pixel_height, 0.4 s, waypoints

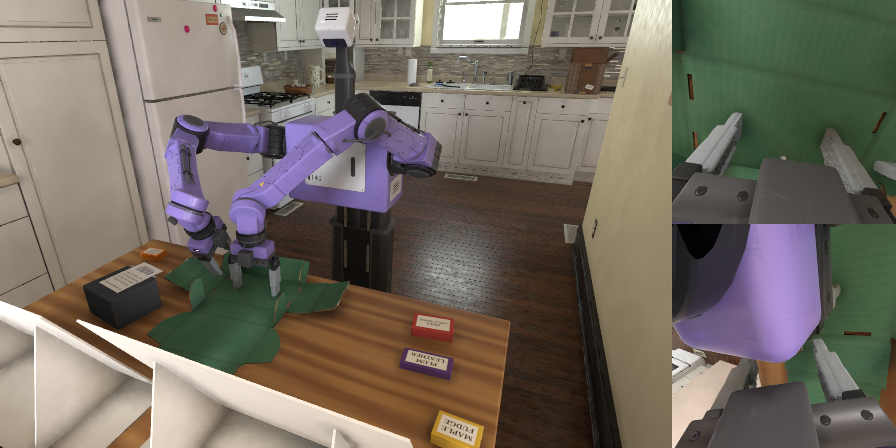R -301 524 963, 15 88 46, -26 48 -84, 66. L -205 568 897, 0 100 -1, -96 0 29, 94. Base. Camera 582, -1 41 91, 100 1 0

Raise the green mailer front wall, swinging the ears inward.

R213266051465500511498 L256291000501500498501 B500500500
